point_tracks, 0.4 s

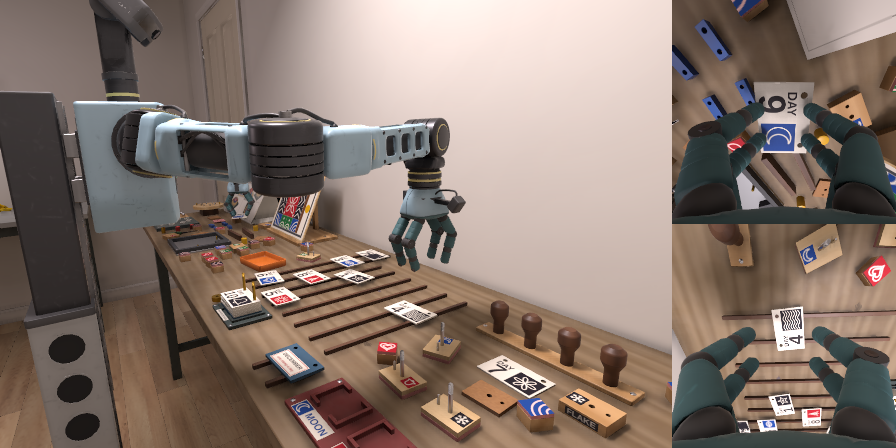R 164 63 745, 4 97 22, -87 14 -48, 55, tips 19 -36 131, 19 36 131, -19 36 131, -19 -36 131. L -385 -47 1599, 3 97 22, 100 -5 8, 38, tips 19 27 131, 19 -27 131, -19 -27 131, -19 27 131. Base. Camera 357, -4 -98 -22
0: (423.3, 193.4, 0.718)
1: (437.3, 253.2, 0.763)
2: (406.9, 260.4, 0.727)
3: (0.019, -0.036, 0.131)
4: (0.019, 0.036, 0.131)
5: (-0.019, 0.036, 0.131)
6: (-0.019, -0.036, 0.131)
10: (236.9, 181.6, 1.572)
11: (246.8, 210.9, 1.601)
12: (232.3, 211.6, 1.596)
13: (0.019, 0.027, 0.131)
14: (0.019, -0.027, 0.131)
15: (-0.019, -0.027, 0.131)
16: (-0.019, 0.027, 0.131)
base: (0.000, 0.000, 0.000)

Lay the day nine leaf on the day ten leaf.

0: (423.3, 193.4, 0.718)
1: (437.4, 253.2, 0.763)
2: (406.7, 260.5, 0.726)
10: (237.3, 174.3, 1.476)
11: (245.8, 205.7, 1.505)
12: (234.3, 206.4, 1.499)
13: (0.019, 0.021, 0.129)
14: (0.019, -0.018, 0.129)
15: (-0.019, -0.017, 0.129)
16: (-0.019, 0.017, 0.128)
